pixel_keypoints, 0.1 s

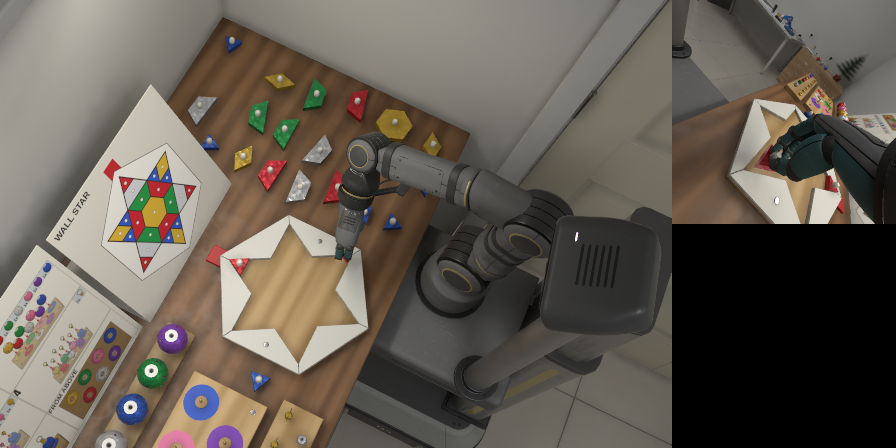R 19 45 1478, -8 39 92, -33 86 -39, 2, tips 12 32 104, 20 50 105, 6 44 105. Base. Camera 1461, 11 -36 -93

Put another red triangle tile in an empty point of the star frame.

R515501499509532499506544500t501509497i498492497m500498499 B500500500
